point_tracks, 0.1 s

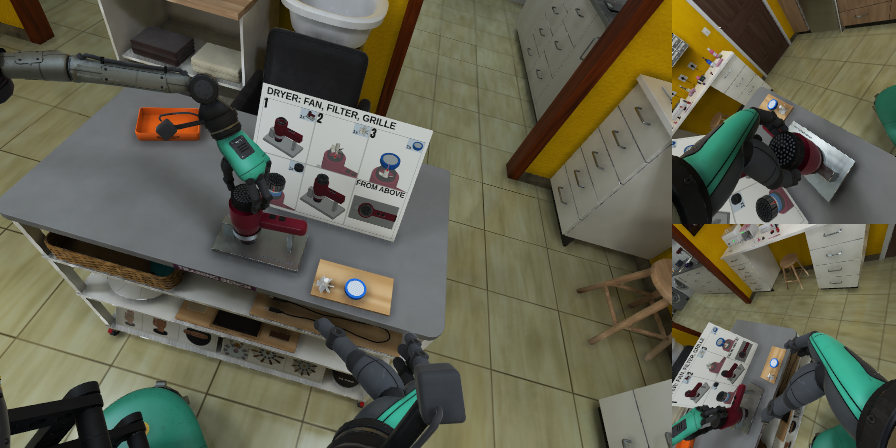R 38 126 396, -31 -39 87, 84 31 44, 96, tips 15 -12 123, 21 106 124, 4 106 125, -13 107 122, -28 104 102. L -193 -58 752, -17 59 79, -79 -57 25, 62, tips 15 -8 124, 24 -85 125, 6 -85 125, -10 -41 66, -22 -39 60. Base. Camera 760, 16 -60 -79
0: (427.2, 433.9, 0.292)
1: (324.6, 327.3, 0.371)
2: (408.7, 345.1, 0.422)
3: (0.015, -0.012, 0.123)
4: (0.021, 0.106, 0.124)
5: (0.004, 0.106, 0.125)
6: (-0.013, 0.107, 0.122)
7: (-0.028, 0.104, 0.102)
10: (241.3, 152.9, 0.658)
11: (229.4, 184.7, 0.763)
12: (257.6, 206.0, 0.742)
13: (0.015, -0.008, 0.124)
14: (0.024, -0.085, 0.125)
15: (0.006, -0.085, 0.125)
16: (-0.010, -0.041, 0.066)
17: (-0.022, -0.039, 0.060)
base: (0.000, 0.000, 0.000)

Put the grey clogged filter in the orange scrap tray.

0: (427.9, 434.1, 0.292)
1: (325.1, 327.6, 0.371)
2: (409.1, 345.3, 0.422)
10: (242.0, 152.6, 0.659)
11: (238.4, 181.6, 0.773)
12: (250.1, 209.8, 0.733)
13: (0.014, -0.008, 0.124)
17: (-0.021, -0.039, 0.060)
